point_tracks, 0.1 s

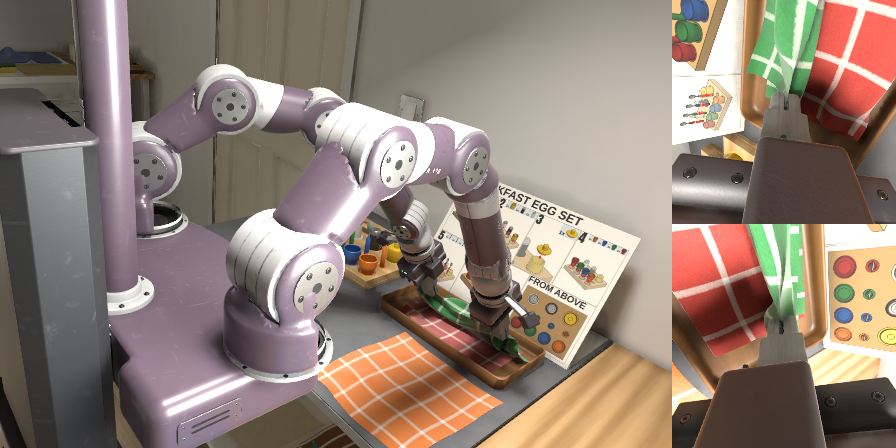R 326 211 1084, 30 68 67, 71 -63 32, 2. L 208 141 1205, 30 67 68, -71 63 -32, 2. Base. Camera 1474, 11 -90 -42
0: (493.1, 293.8, 1.003)
1: (495.6, 333.3, 1.081)
2: (502.5, 325.5, 1.088)
10: (418.4, 252.3, 1.124)
11: (425.7, 290.2, 1.202)
12: (432.3, 283.5, 1.209)
base: (0.000, 0.000, 0.000)

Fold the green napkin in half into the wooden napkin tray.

0: (489.6, 300.4, 1.004)
1: (490.9, 340.8, 1.080)
2: (498.4, 332.5, 1.088)
10: (415.5, 258.1, 1.125)
11: (422.2, 296.4, 1.201)
12: (428.3, 290.3, 1.208)
